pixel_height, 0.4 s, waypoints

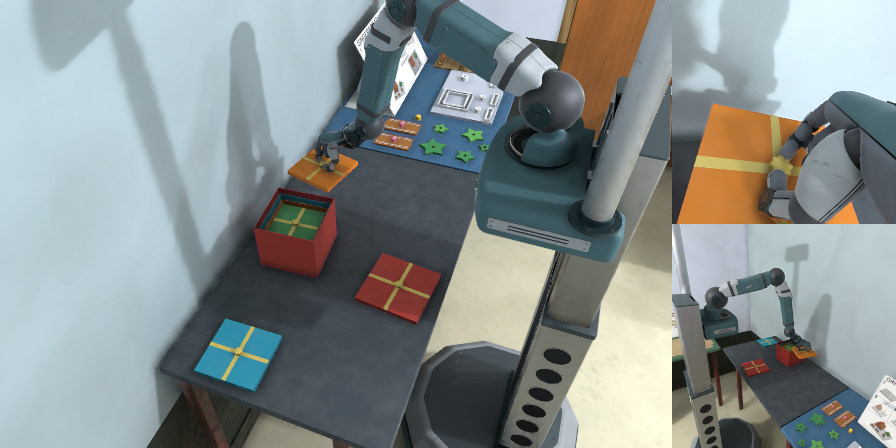R -82 1042 1260, -31 94 -12, -47 -4 88, 7, tips 18 30 107, 18 59 109, 6 45 63. Base. Camera 1213, -3 71 70, 100 4 0

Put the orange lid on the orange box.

R304187178500479500493t500502498i501494497m500500500 B500500500
